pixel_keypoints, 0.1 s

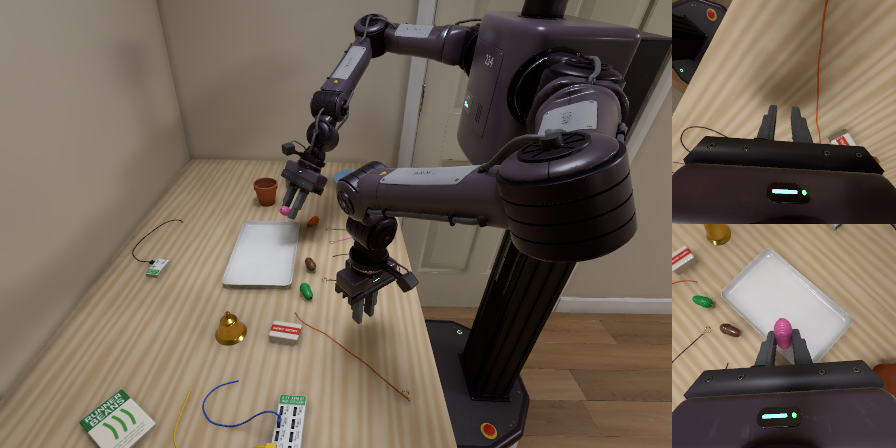R -121 -32 940, -43 89 13, -73 -43 53, 22. L 54 175 726, -3 82 57, -79 33 -52, 20. Base. Camera 1404, 3 -83 -56

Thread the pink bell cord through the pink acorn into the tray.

R468415521445476503441471491 L529536561518611556531598555 B500500500
